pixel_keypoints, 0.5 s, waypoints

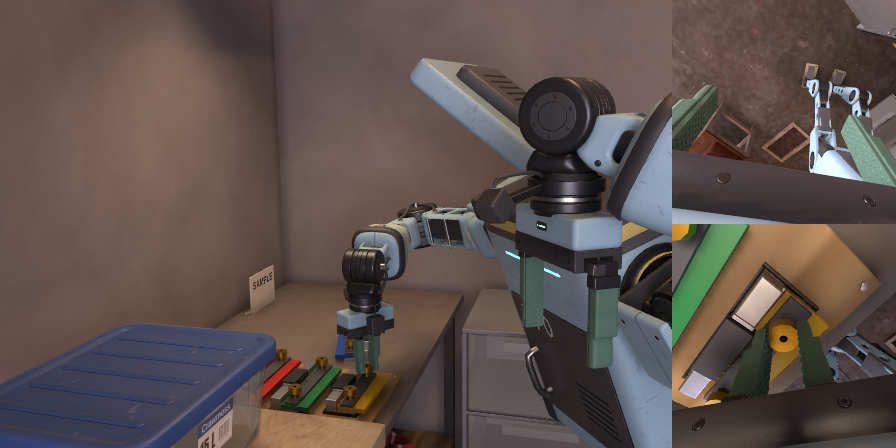R 64 288 1393, 4 98 18, 83 -13 54, 23. L 220 105 660, 4 98 17, -21 -16 96, 110. Base. Camera 589, -3 -98 -17

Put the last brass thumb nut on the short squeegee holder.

R528624501520709510538708494 L726477501 B500500500
